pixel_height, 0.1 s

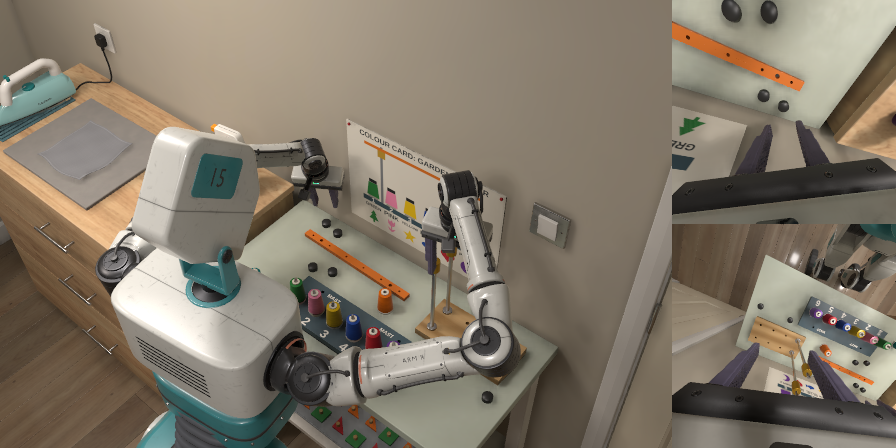R 177 1227 1072, 3 100 8, -90 0 44, 90. L -112 1464 1561, 7 94 33, -98 0 20, 44. Base. Camera 1554, -4 70 71, 100 6 0

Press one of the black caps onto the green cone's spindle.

R454273327 L325202085500500500500
